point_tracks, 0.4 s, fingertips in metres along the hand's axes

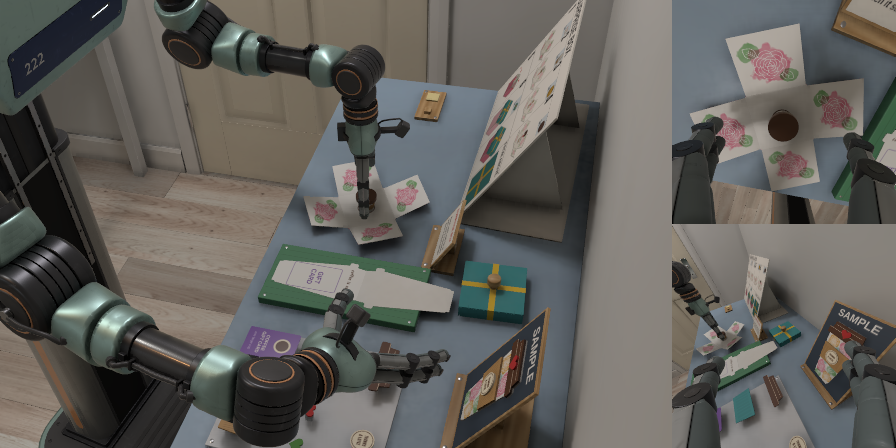R 67 134 1012, 58 -21 79, 75 52 -42, 126, tips 0 -75 146, 12 74 147, -12 74 147. L 52 -73 1475, 6 75 66, -4 66 -75, 126, tips 0 75 146, 12 -74 147, -12 -74 147. Base. Camera 1795, -6 -72 -69
0: (332.4, 362.0, 0.917)
1: (344.3, 297.1, 1.042)
2: (434.6, 363.5, 0.981)
3 thumb: (0.000, -0.075, 0.146)
4 index: (0.012, 0.074, 0.147)
5 middle: (-0.012, 0.074, 0.147)
10: (360.7, 128.7, 1.396)
11: (363.2, 208.8, 1.420)
12: (363.9, 159.1, 1.530)
13 thumb: (0.000, 0.075, 0.146)
14 index: (0.012, -0.074, 0.147)
15 middle: (-0.012, -0.074, 0.147)
base: (0.000, 0.000, 0.000)

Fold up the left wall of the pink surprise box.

0: (332.3, 362.2, 0.917)
1: (344.3, 297.3, 1.042)
2: (434.6, 363.6, 0.981)
10: (354.7, 113.8, 1.432)
11: (364.4, 191.2, 1.446)
12: (354.7, 151.6, 1.559)
13 thumb: (0.000, 0.068, 0.146)
14 index: (0.012, -0.067, 0.147)
15 middle: (-0.012, -0.067, 0.147)
